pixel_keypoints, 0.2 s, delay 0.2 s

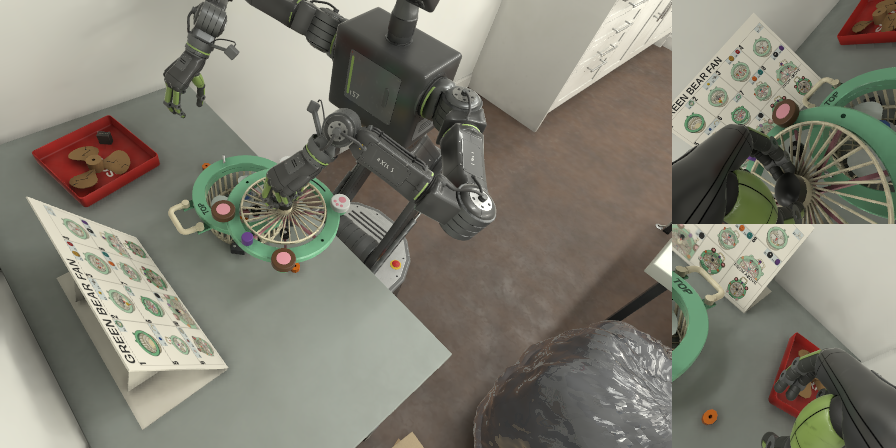R -379 -303 1144, -11 59 80, -69 54 -49, 42, tips 15 18 124, 24 75 125, 6 75 125, -10 40 66, -21 39 60. L -113 -55 973, -12 59 80, 92 -24 31, 29, tips 16 -24 124, 24 -67 125, 6 -68 125, -10 -43 56, -22 -42 51. Base. Camera 962, 12 -60 -79

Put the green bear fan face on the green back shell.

R346264500t500501500i500500500m500500500r500500500l500500500 L422365539430423531415425540t499485497i500506499m500509497r500500500l501501500 B500500500
